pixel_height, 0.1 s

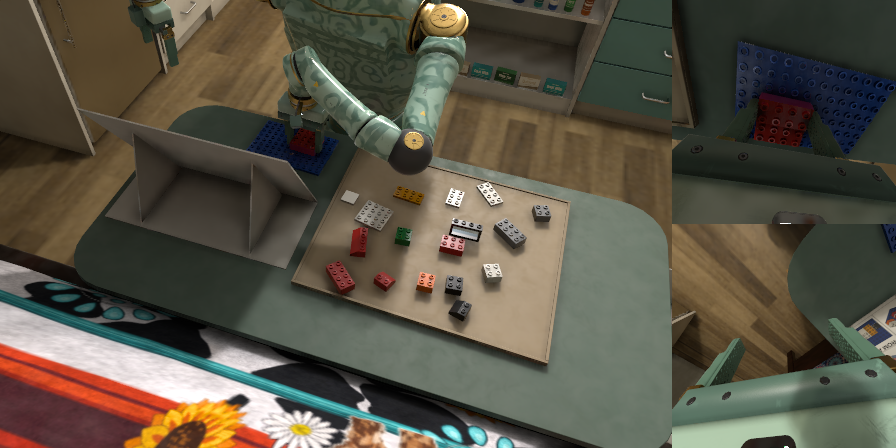R -392 774 1168, 0 100 0, 64 0 -77, 110. L -56 930 1025, -1 100 0, -93 -1 38, 62. Base. Camera 957, 2 77 64, 100 -2 0

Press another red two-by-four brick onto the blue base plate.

R159048184 L304144019500500499490
